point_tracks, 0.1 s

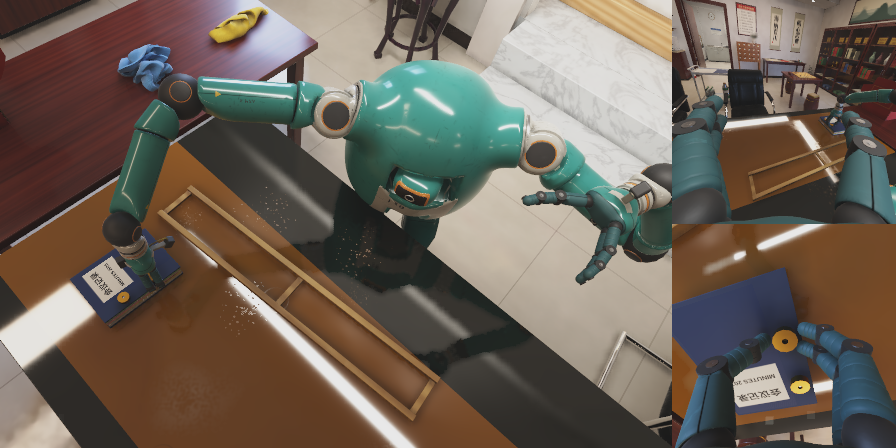R -457 126 1138, -10 49 86, 54 76 -37, 28, tips 0 -23 145, 12 23 146, -12 22 146. L 364 19 751, -89 39 -24, -45 -82 36, 126, tips 0 75 145, 12 -74 147, -12 -74 147. Base. Camera 1904, 9 -50 -86
0: (136.7, 252.8, 1.035)
1: (146.3, 266.4, 1.147)
2: (153.9, 281.9, 1.129)
3: (0.000, -0.023, 0.145)
4: (0.012, 0.023, 0.146)
5: (-0.012, 0.022, 0.146)
10: (612.7, 207.2, 0.780)
11: (530.8, 199.3, 0.778)
12: (587.0, 273.2, 0.725)
13: (0.000, 0.075, 0.145)
14: (0.012, -0.074, 0.147)
15: (-0.012, -0.074, 0.147)
base: (0.000, 0.000, 0.000)

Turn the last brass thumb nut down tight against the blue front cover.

0: (136.7, 253.2, 1.034)
1: (142.0, 269.7, 1.142)
2: (157.9, 279.6, 1.133)
5: (-0.012, 0.023, 0.146)
